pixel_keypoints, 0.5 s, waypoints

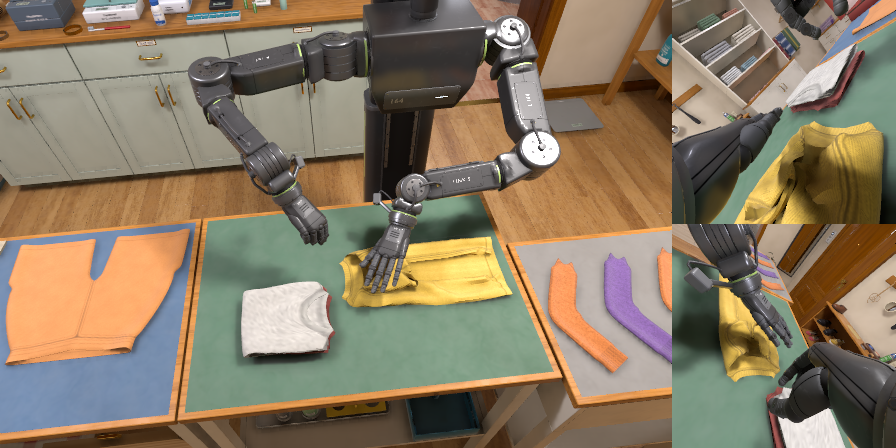R -46 30 981, 4 64 77, 77 47 -43, 10, tips 12 24 105, 13 55 105, 6 36 63, -8 34 56, -18 33 50. L 108 110 1026, -8 83 56, 41 -48 77, 23, tips 47 -87 62, 22 -120 81, 4 -126 90, -15 -122 82, -33 -103 71. Base. Camera 1695, -4 -64 -77

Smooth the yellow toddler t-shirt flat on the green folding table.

R474465511476516508486523509t500500500i500500500m500500499r500500500l500500500 L558509494553562499543578496t500500500i500500500m500497496r500500500l500500500 B500500500
